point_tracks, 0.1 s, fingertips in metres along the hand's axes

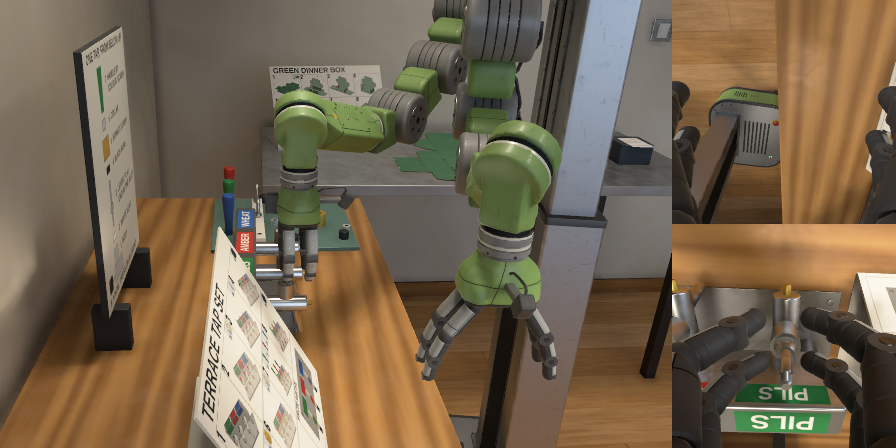R -67 74 1103, -5 92 39, 18 39 -90, 23, tips 18 -20 147, 18 20 147, -18 20 146, -18 -20 146. L 183 168 802, -4 92 39, -100 -1 -8, 126, tips 18 74 147, 18 -74 147, -18 -74 147, -18 74 147. Base. Camera 648, 4 -92 -39
0: (297.3, 200.7, 1.056)
1: (293.9, 261.5, 1.122)
2: (297.1, 273.1, 1.083)
3 thumb: (0.018, -0.020, 0.147)
4 index: (0.018, 0.020, 0.147)
5 middle: (-0.018, 0.020, 0.146)
6 ring: (-0.018, -0.020, 0.146)
10: (498.2, 272.8, 0.756)
11: (425.7, 360.4, 0.796)
12: (542.4, 359.7, 0.809)
13 thumb: (0.018, 0.074, 0.147)
14 index: (0.018, -0.074, 0.147)
15 middle: (-0.018, -0.074, 0.147)
16 ring: (-0.018, 0.074, 0.147)
base: (0.000, 0.000, 0.000)

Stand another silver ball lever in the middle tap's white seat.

0: (297.4, 196.5, 1.054)
1: (294.0, 257.7, 1.120)
2: (297.2, 269.3, 1.081)
10: (498.2, 272.9, 0.756)
11: (425.6, 360.5, 0.796)
12: (542.3, 359.8, 0.809)
